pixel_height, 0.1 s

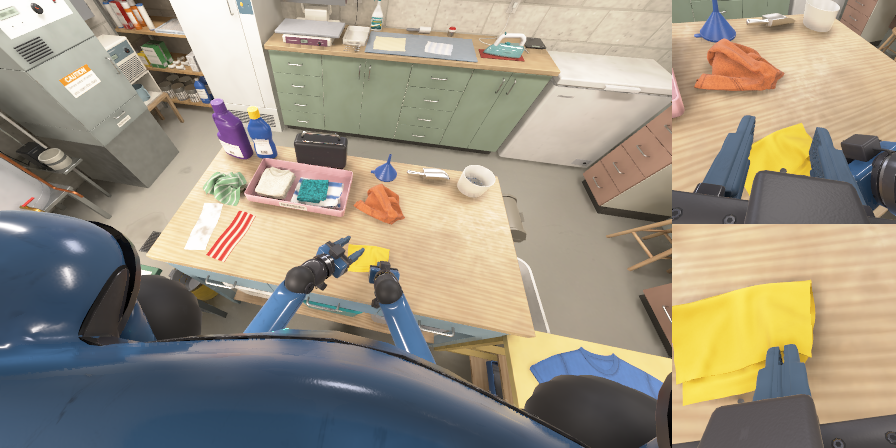R 168 803 311, 9 76 64, 99 0 -14, 3. L 56 649 319, 66 40 63, 69 0 -72, 50. Base. Camera 850, 0 85 53, 100 0 0

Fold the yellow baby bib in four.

R382263064499497500503 L350246202500498500500 B500500500
